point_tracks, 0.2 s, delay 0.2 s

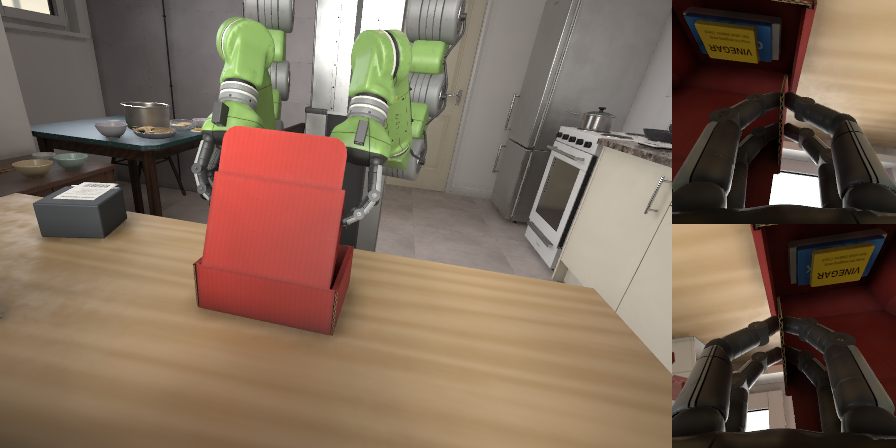R -174 -40 537, -11 99 -8, 97 9 -23, 0, tips 19 -9 145, 18 3 144, -18 4 146, -18 -8 145. L 9 -9 510, -24 97 -5, 97 23 -6, 0, tips 19 5 145, 18 -7 145, -18 -7 145, -18 5 145. Base. Camera 1103, 9 -91 -40
0: (234.2, 123.8, 0.547)
1: (218.5, 197.2, 0.540)
2: (229.9, 198.1, 0.535)
3: (0.019, -0.009, 0.145)
4: (0.018, 0.003, 0.144)
5: (-0.018, 0.004, 0.146)
6: (-0.018, -0.008, 0.145)
10: (359.9, 140.3, 0.517)
11: (347.8, 218.7, 0.510)
12: (334.8, 215.6, 0.511)
13: (0.019, 0.005, 0.145)
14: (0.018, -0.007, 0.145)
15: (-0.018, -0.007, 0.145)
16: (-0.018, 0.005, 0.145)
base: (0.000, 0.000, 0.000)

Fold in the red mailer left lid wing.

0: (251.1, 153.2, 0.614)
1: (224.6, 212.0, 0.571)
2: (235.6, 213.5, 0.567)
3: (0.019, 0.017, 0.129)
4: (0.018, -0.031, 0.119)
5: (-0.018, -0.036, 0.114)
6: (-0.018, 0.032, 0.116)
10: (356.6, 166.8, 0.585)
11: (348.8, 231.9, 0.540)
12: (336.4, 229.5, 0.541)
13: (0.019, -0.022, 0.127)
14: (0.018, 0.031, 0.118)
15: (-0.018, 0.032, 0.117)
16: (-0.018, -0.030, 0.118)
